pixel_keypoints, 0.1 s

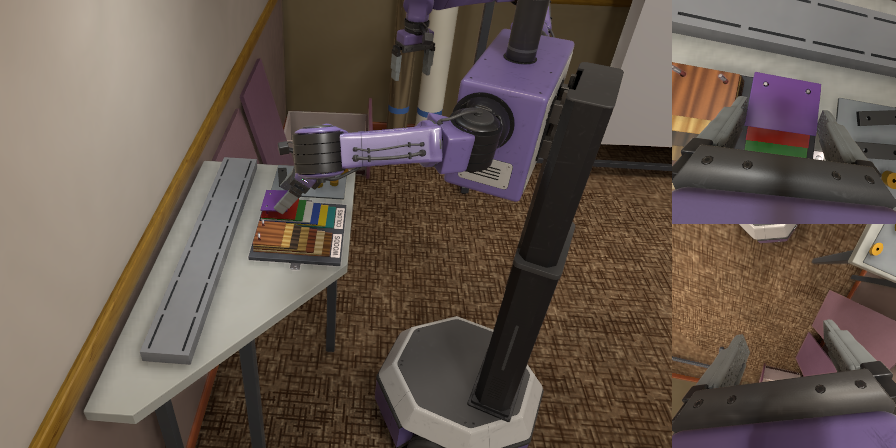R 218 -440 1639, -3 78 62, -91 24 -34, 94. L -136 -71 1463, -60 59 54, 8 -62 78, 88. Base. Camera 935, 2 -78 -63

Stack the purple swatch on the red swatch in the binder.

R578212500 L474421507450448504444482509 B500500500
